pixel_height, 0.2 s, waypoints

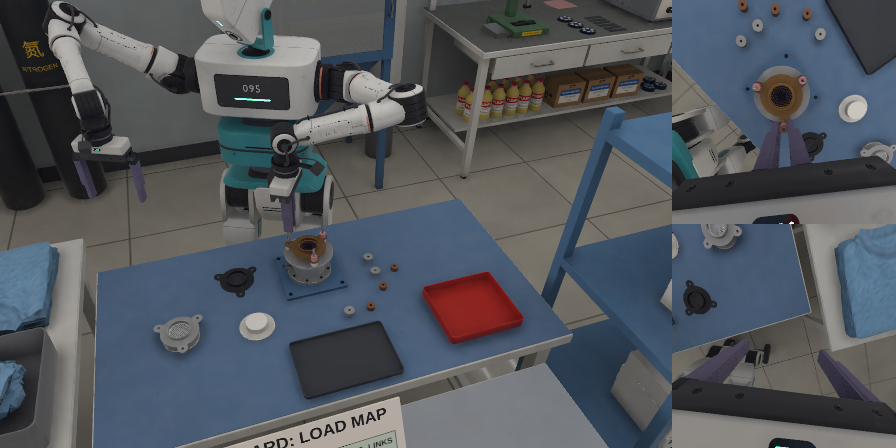R -577 842 1149, 0 100 0, -99 0 12, 128. L -123 901 1095, 0 100 0, -21 0 -98, 14. Base. Camera 1068, 0 63 77, 100 0 0

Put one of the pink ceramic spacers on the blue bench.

R116193226 L304217180500500500486 B500500500
